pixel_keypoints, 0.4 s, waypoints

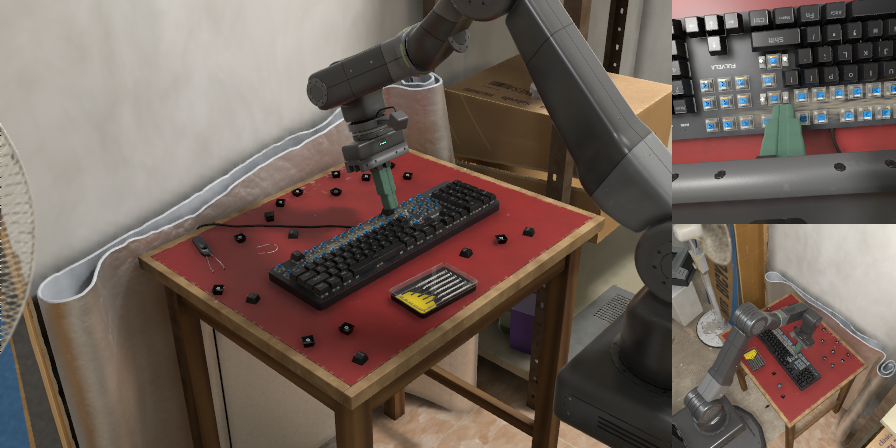R 95 -39 1403, 27 93 23, -74 36 -57, 0. Base. Camera 710, -5 -87 -49

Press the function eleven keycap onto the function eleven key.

R534379504556472504548478504 B500500500
